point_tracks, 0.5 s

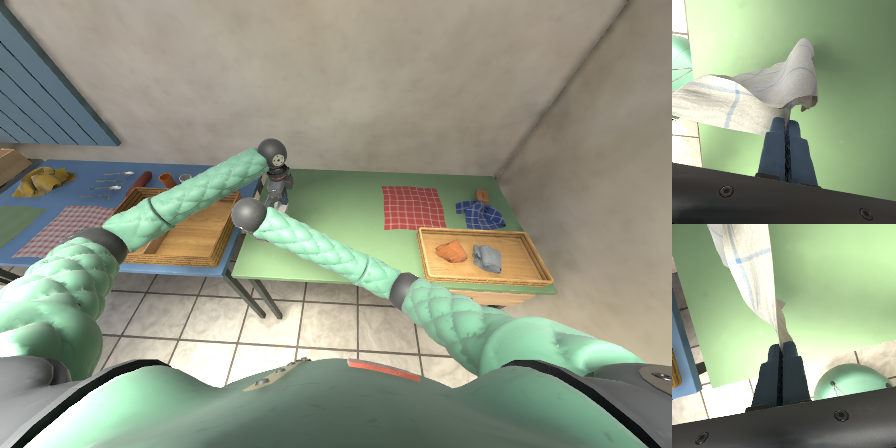R -212 34 776, 4 28 96, 99 10 -7, 2. L -195 -89 851, 0 61 79, 16 -78 60, 2. Base. Head 0 52. Camera 1667, 0 -61 -79
0: (261.3, 223.3, 0.661)
1: (270.7, 232.6, 0.777)
2: (276.8, 233.2, 0.775)
10: (277.3, 175.0, 0.756)
11: (284.7, 197.6, 0.858)
12: (282.9, 201.8, 0.845)
base: (0.000, 0.000, 0.000)
head: (0.001, 0.909)

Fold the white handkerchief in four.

0: (261.4, 208.9, 0.700)
1: (270.2, 220.9, 0.814)
2: (275.6, 221.4, 0.813)
10: (275.6, 166.3, 0.795)
11: (282.5, 188.9, 0.897)
12: (281.0, 192.4, 0.885)
head: (0.003, 0.908)
